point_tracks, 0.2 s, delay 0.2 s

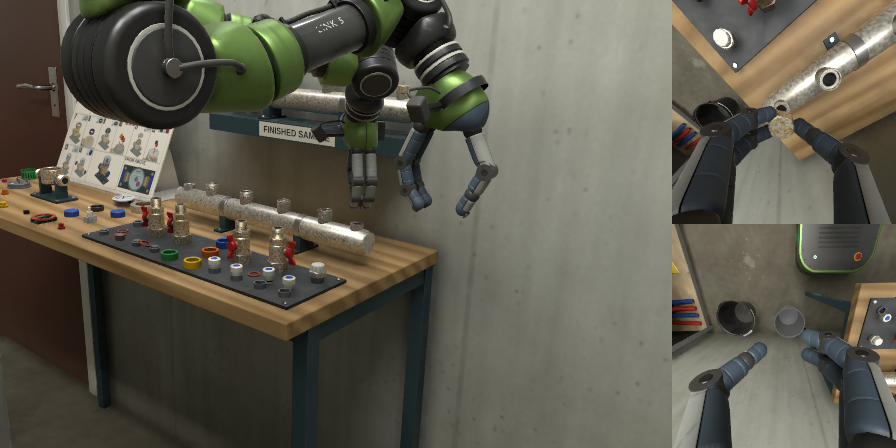R 129 -29 773, -4 96 27, -84 -18 51, 37, tips 0 -28 146, 12 27 147, -12 27 147. L 38 -46 1108, -3 96 28, -19 -28 94, 17, tips 0 17 144, 12 -17 146, -12 -18 146. Base. Camera 375, 3 -96 -28
0: (449.9, 98.9, 0.740)
1: (463.3, 202.7, 0.758)
2: (420.0, 195.2, 0.787)
3: (0.000, -0.028, 0.146)
4: (0.012, 0.027, 0.147)
5: (-0.012, 0.027, 0.147)
10: (359.3, 127.7, 1.075)
11: (354.3, 194.1, 1.126)
12: (359.1, 199.2, 1.090)
13: (0.000, 0.017, 0.144)
14: (0.012, -0.017, 0.146)
15: (-0.012, -0.018, 0.146)
base: (0.000, 0.000, 0.000)

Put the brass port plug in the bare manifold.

0: (449.8, 98.9, 0.740)
1: (463.3, 202.7, 0.758)
2: (419.9, 195.2, 0.787)
4: (0.012, 0.026, 0.147)
5: (-0.012, 0.026, 0.147)
10: (358.5, 144.2, 1.080)
11: (354.6, 210.5, 1.124)
12: (357.1, 213.9, 1.103)
13: (0.000, 0.000, 0.137)
14: (0.012, -0.001, 0.140)
15: (-0.012, 0.001, 0.139)
